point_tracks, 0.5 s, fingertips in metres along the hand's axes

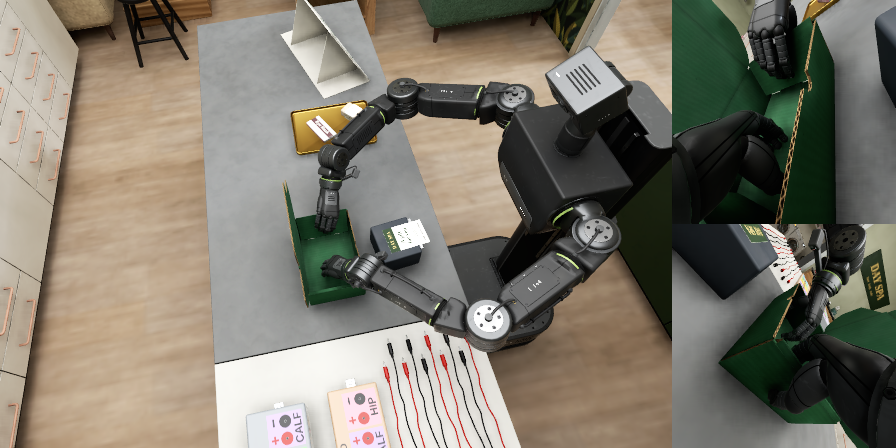R -27 -2 1291, -25 59 76, 11 80 -59, 26, tips 13 22 103, 18 60 105, 4 61 105, -10 59 102, -23 60 92. L 14 142 1237, 4 50 87, 78 53 -34, 46, tips 12 -10 104, 17 -70 105, 3 -68 105, -11 -70 102, -23 -72 92. Base. Camera 1156, -4 -50 -86
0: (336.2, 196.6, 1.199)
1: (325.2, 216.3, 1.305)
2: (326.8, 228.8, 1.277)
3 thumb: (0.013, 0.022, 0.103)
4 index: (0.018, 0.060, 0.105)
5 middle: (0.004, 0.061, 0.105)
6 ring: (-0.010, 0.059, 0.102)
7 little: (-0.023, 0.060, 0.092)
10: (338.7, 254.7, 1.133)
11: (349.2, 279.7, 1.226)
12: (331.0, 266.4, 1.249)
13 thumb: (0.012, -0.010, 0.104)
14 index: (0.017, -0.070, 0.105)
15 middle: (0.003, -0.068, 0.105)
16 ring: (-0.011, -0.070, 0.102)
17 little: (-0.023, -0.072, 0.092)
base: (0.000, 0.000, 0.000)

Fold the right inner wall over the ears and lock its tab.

0: (337.9, 195.0, 1.217)
1: (324.4, 219.0, 1.309)
2: (324.9, 225.6, 1.292)
3 thumb: (0.015, 0.039, 0.099)
4 index: (0.017, 0.050, 0.103)
5 middle: (0.004, 0.056, 0.104)
6 ring: (-0.010, 0.055, 0.102)
7 little: (-0.023, 0.057, 0.092)
10: (338.7, 256.7, 1.143)
11: (349.4, 281.5, 1.235)
12: (331.6, 268.5, 1.258)
13 thumb: (0.013, -0.011, 0.105)
14 index: (0.017, -0.069, 0.106)
